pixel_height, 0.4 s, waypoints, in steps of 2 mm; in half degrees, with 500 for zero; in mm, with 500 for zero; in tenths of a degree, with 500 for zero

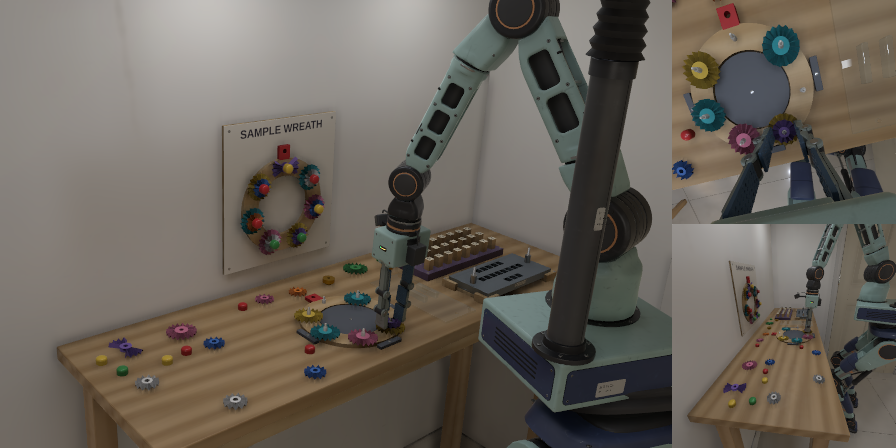R 142 669 1304, -4 100 5, 76 0 65, 37. Base. Camera 1490, 2 35 94, 100 -5 0

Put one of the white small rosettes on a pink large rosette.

R391312411500500500513
